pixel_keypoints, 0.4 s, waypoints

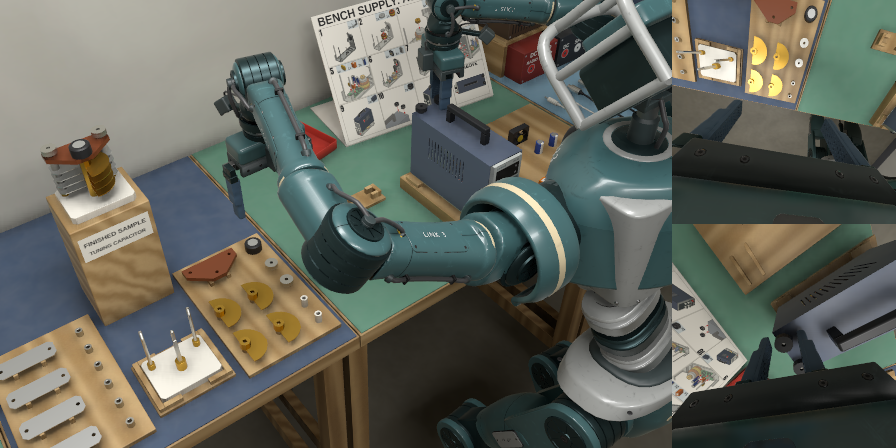R 210 -255 1479, 5 74 67, 27 64 -72, 36. L -98 -47 1147, 4 74 67, 82 -41 40, 110. Base. Camera 1001, -4 -74 -67

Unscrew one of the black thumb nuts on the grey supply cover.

R605230500604299500600321500 B500500500
